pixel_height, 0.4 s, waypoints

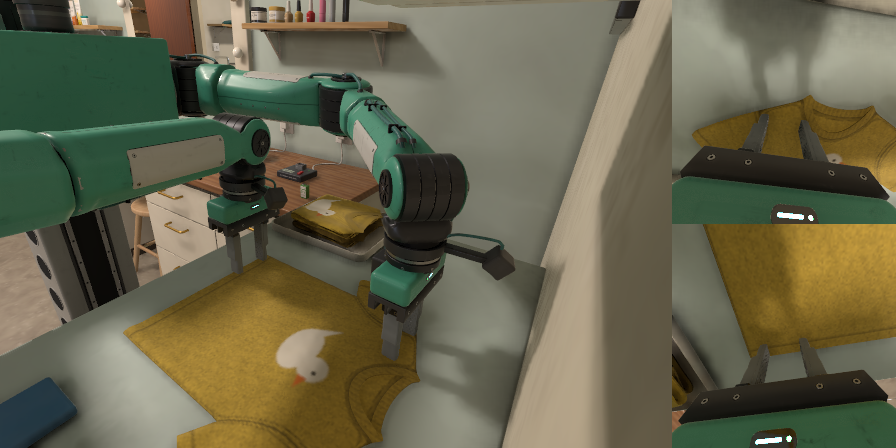R -140 330 523, 0 100 0, -59 0 -81, 44. L 97 334 350, 1 100 0, -60 1 -80, 44. Base. Camera 360, 2 44 90, 100 -3 0

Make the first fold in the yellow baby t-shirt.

R249264017500500500500 L399343013 B500500500
